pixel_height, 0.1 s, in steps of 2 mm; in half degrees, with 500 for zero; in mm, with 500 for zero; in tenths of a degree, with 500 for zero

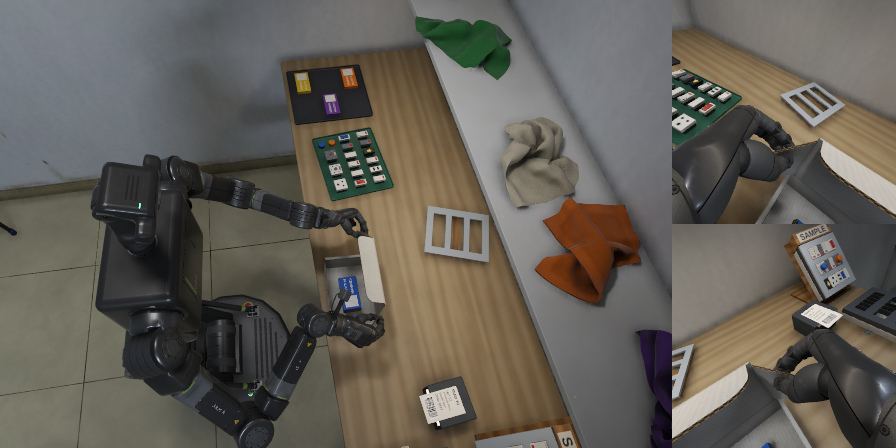R 158 1247 360, 47 69 55, 73 4 -69, 0, tips 15 42 124, 23 53 125, 10 55 126, -10 43 56, -22 42 51. L 125 1248 627, 59 69 -41, -53 -4 -84, 0, tips 14 -41 123, 24 -53 125, 5 -55 125, -10 -43 56, -22 -42 51. Base. Camera 2234, 3 88 47, 100 -3 0

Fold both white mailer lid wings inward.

R371314491514516504500t504517493i499491496m495485492r500500500l500500500 L359239491485485501500t503483493i498507497m500513493r500500500l500500500 B500500500
